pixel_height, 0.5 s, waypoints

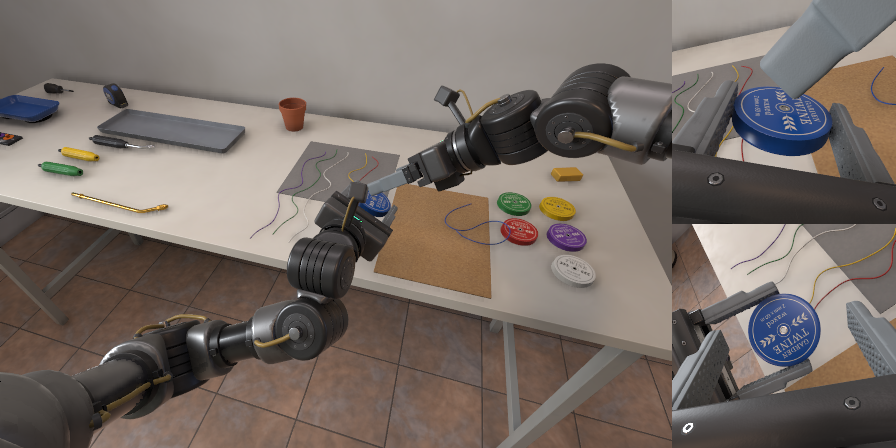R 94 359 492, -70 64 33, 58 24 78, 92. L 67 403 491, 41 17 90, 82 37 -44, 69. Camera 515, 0 69 73, 100 0 0

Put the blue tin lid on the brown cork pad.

R375194123500498502500 L372199113500500500491
